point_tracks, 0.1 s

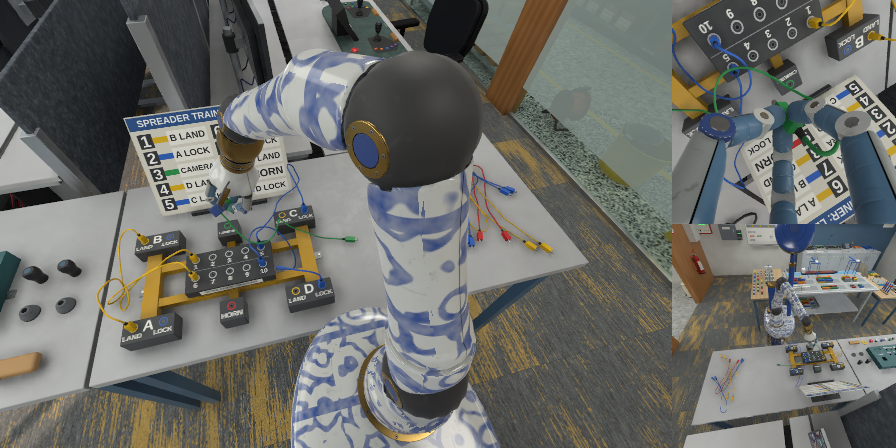R -232 -45 671, -36 46 81, -70 -70 9, 6, tips 0 -7 145, 11 5 146, -12 5 146. Base. Camera 1584, 0 -58 -81
0: (234.7, 170.0, 0.573)
1: (233.6, 206.9, 0.670)
2: (225.7, 198.6, 0.672)
3: (0.000, -0.007, 0.145)
4: (0.011, 0.005, 0.146)
5: (-0.012, 0.005, 0.146)
base: (0.000, 0.000, 0.000)

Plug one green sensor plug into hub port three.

0: (223.8, 189.7, 0.592)
1: (221.6, 216.9, 0.693)
2: (215.7, 210.3, 0.693)
3: (0.000, -0.006, 0.144)
4: (-0.007, 0.002, 0.135)
5: (0.007, 0.002, 0.135)
